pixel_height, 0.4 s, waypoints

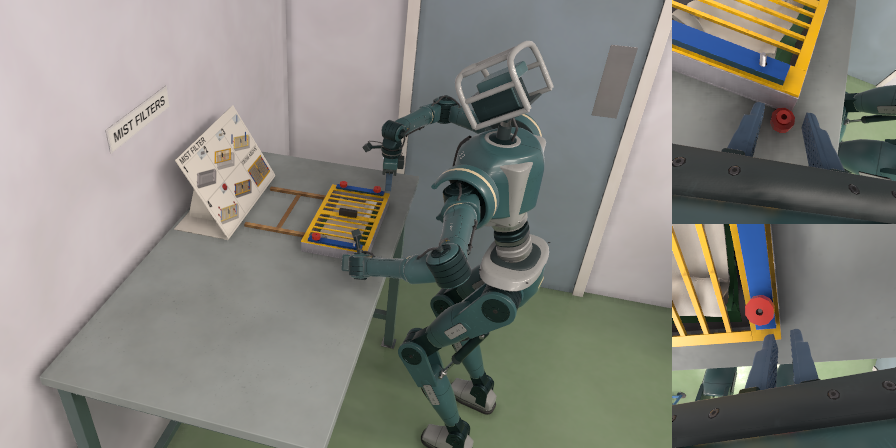R 203 1102 1823, 0 100 0, 12 0 99, 16. L 104 1148 1455, 9 58 81, 99 -1 -10, 42. Base. Camera 1171, 1 57 82, 100 -2 0

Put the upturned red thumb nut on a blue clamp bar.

R388185069500500500500 L362262017500500500474 B500500500
